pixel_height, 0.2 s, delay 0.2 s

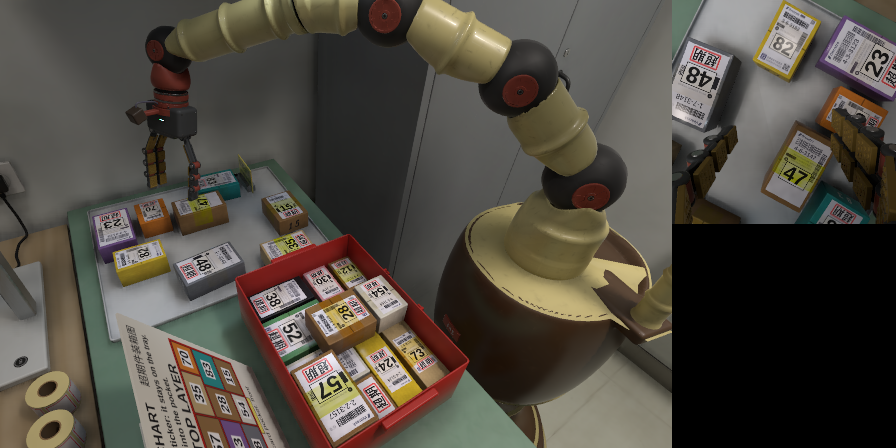R -329 511 710, -11 97 -21, -88 1 48, 94. Base. Camera 672, 3 65 76, 100 -5 0

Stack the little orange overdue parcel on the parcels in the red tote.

R159177159498537503500 B500500500
